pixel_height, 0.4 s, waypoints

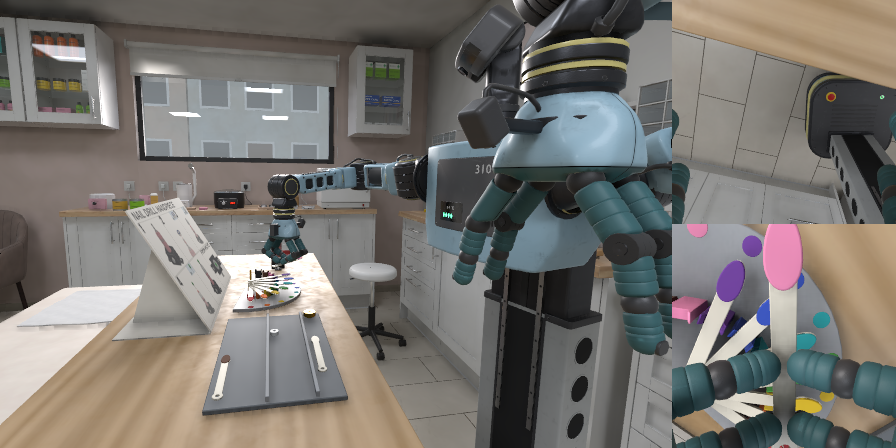R -141 251 971, 0 100 -1, 87 -1 -50, 2, tips 19 -9 109, 19 9 109, -19 9 109, -19 -9 109. L 157 80 250, 0 100 0, -42 0 91, 112, tips 19 66 131, 19 -66 131, -19 -66 131, -19 66 131. Base. Camera 336, 0 13 99, 100 -1 0

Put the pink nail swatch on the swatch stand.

R276261078501520501498t500503498i500495497m500495497r500504497 L549288257 B500500500
